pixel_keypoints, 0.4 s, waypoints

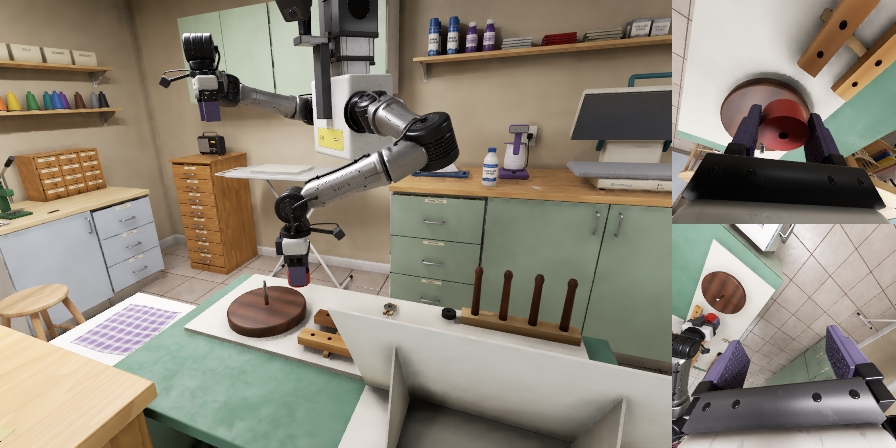R -355 -303 989, 4 94 33, -45 -27 85, 94. L -88 120 843, 4 94 33, 0 33 -94, 52. Base. Camera 520, -4 -94 -33

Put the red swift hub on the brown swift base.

R367270500 L423496523422573532432557513 B500500500
